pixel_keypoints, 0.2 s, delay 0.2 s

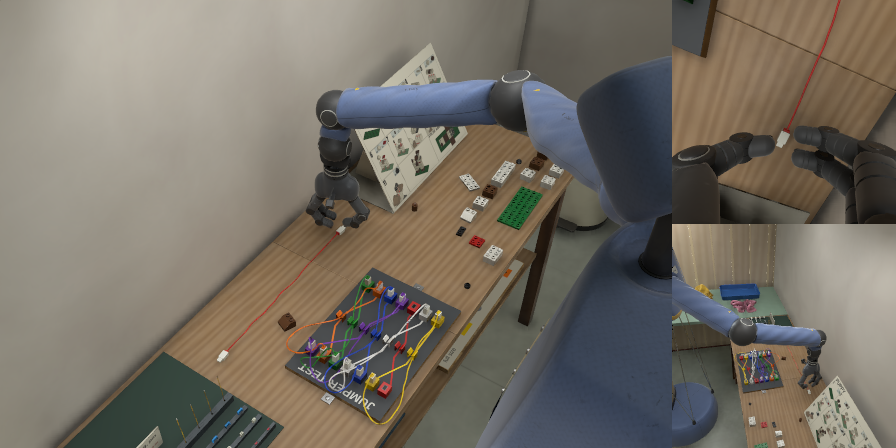R 7 -2 2021, 4 69 72, -96 -18 22, 20, tips 0 -22 159, 15 20 160, -15 20 160. Base. Camera 1445, -1 -72 -69

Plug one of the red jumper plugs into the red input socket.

R500450502511502502494498502t500500500i500500500m500500500 B500500500
